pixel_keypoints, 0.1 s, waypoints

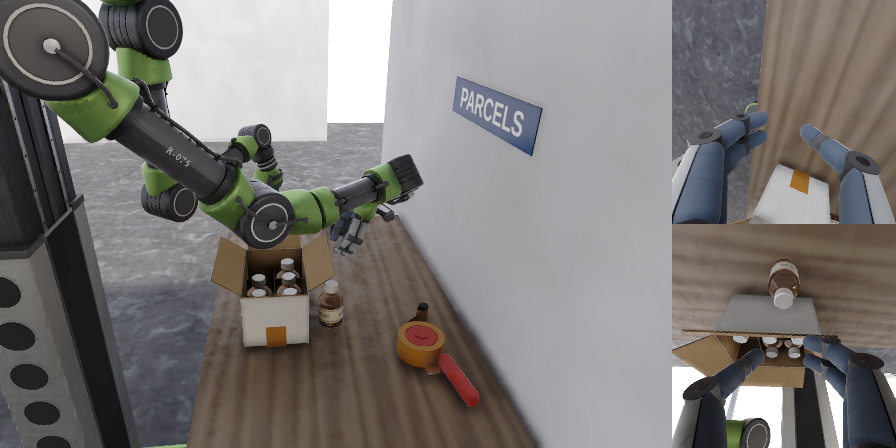R 6 43 1088, -52 80 30, 25 48 -84, 42, tips 0 -30 145, 12 29 146, -12 29 146. L -243 -40 1419, -32 88 34, 92 20 33, 35, tips 0 27 146, 12 -25 146, -12 -26 146. Base. Camera 744, 3 -90 -43

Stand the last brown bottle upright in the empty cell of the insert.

R527508530498555532505577528t500500500i500500499m500500500 L432427501430482500416478502t500500500i500500500m500500500 B500500500
